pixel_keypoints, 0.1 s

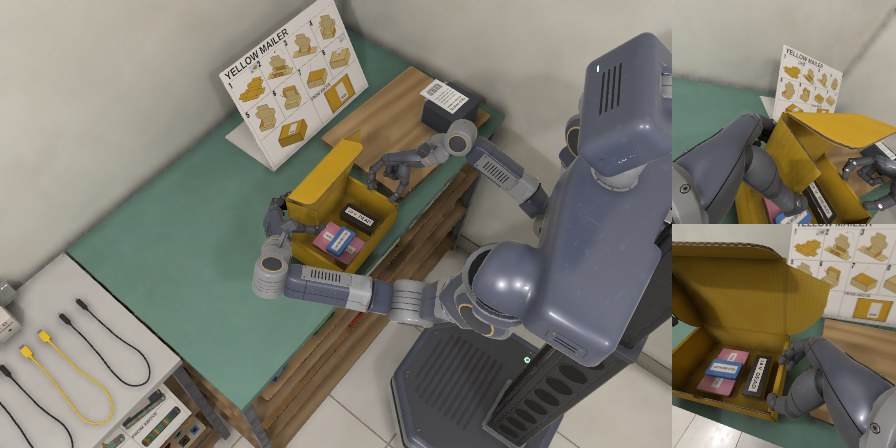R 119 -81 1428, -34 83 44, -74 -53 41, 47, tips 18 18 124, 25 80 125, 7 79 125, -10 41 64, -21 40 58. L -75 -31 1328, 63 -27 73, 69 61 -38, 94, tips 15 14 120, 21 -100 126, 4 -91 125, -12 -94 122, -27 -92 108. Base. Camera 2039, 0 -53 -85

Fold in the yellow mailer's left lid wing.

R564390504558465502535444505t497499500i499499500m500500500r500500500l501500499 L430500499482501500453461498t500487504i500504499m500499500r500501500l500499500 B500500500
